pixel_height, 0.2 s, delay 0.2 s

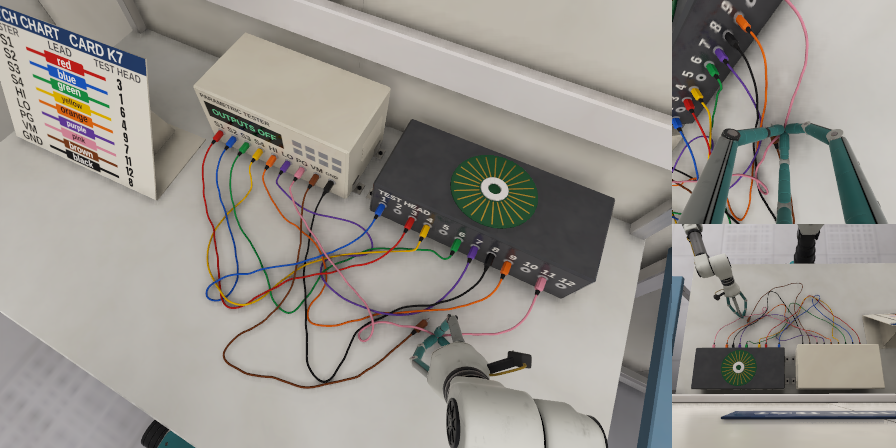R 179 690 120, 9 88 46, -18 47 -87, 2, tips 0 -6 200, 7 5 200, -6 4 200. Base. Camera 724, 0 89 45, 100 0 0

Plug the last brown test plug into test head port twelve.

R443315036500500500498t500510497i489493496m510493496 B500500500
